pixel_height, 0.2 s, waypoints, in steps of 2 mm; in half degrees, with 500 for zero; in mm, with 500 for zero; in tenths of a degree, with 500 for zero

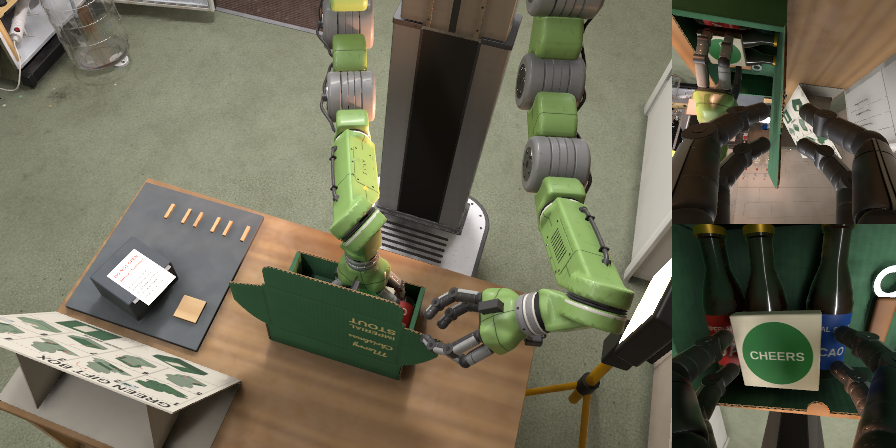R 56 1083 554, 10 99 -3, -94 10 32, 90, tips 18 -53 146, 18 53 146, -18 53 147, -18 -53 147. L 155 899 404, -73 67 14, -18 1 -98, 25, tips 19 21 146, 18 -21 146, -18 -21 147, -18 21 147. Base. Camera 1910, 0 83 56, 100 1 0

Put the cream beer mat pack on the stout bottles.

R367298413500502500499t501500500i500500500m500500500r500499500 L436330505500500500501t500500500i500500500m500501499r500500499 B500500500
